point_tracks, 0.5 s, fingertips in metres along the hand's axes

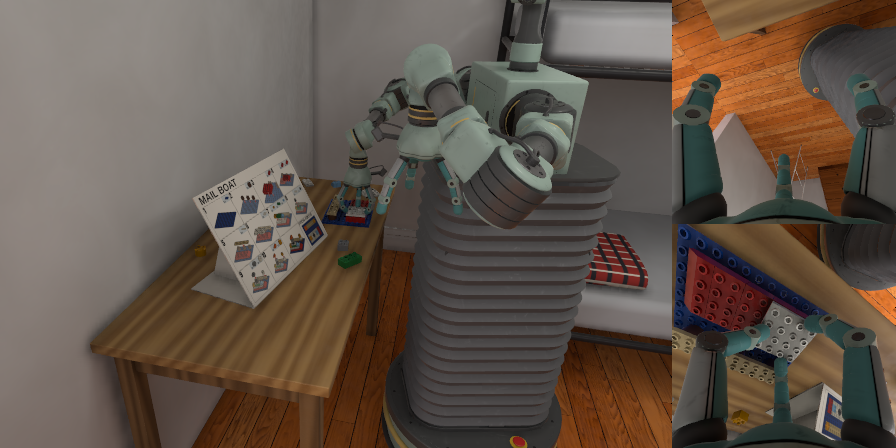R 69 -55 1610, -1 88 48, -17 47 -87, 51, tips 0 -26 144, 34 14 146, -34 15 146. L 155 -48 937, -2 90 44, -2 -44 90, 142, tips 0 82 147, 71 -41 147, -71 -41 147. Base. Camera 714, 2 -90 -44
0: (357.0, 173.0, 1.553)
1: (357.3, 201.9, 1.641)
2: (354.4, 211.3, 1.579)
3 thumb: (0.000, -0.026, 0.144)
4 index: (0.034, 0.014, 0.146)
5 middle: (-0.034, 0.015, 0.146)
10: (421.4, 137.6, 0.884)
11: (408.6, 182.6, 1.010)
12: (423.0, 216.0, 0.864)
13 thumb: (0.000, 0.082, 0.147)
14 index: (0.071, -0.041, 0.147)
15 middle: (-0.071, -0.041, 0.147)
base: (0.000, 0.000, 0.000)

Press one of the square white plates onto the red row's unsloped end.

0: (358.1, 180.3, 1.568)
1: (358.2, 209.5, 1.649)
2: (355.9, 217.1, 1.600)
3 thumb: (0.000, -0.021, 0.142)
4 index: (0.014, 0.008, 0.141)
5 middle: (-0.014, 0.008, 0.141)
10: (421.6, 138.0, 0.883)
11: (408.8, 183.0, 1.009)
12: (423.2, 216.5, 0.863)
